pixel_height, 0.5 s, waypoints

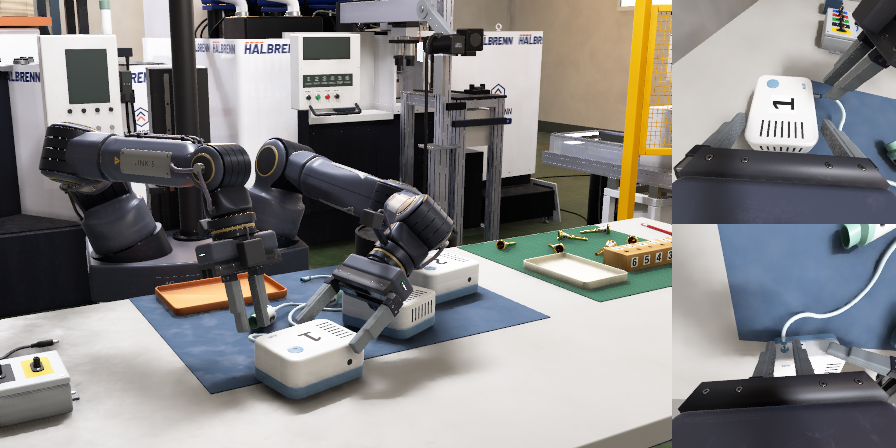R -120 398 1051, 20 95 -24, 76 0 64, 24. L -9 407 1039, -63 56 -53, -64 0 77, 110. Camera 466, 0 24 97, 100 0 0

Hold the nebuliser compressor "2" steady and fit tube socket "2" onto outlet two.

R238281119 L340295106500499500501
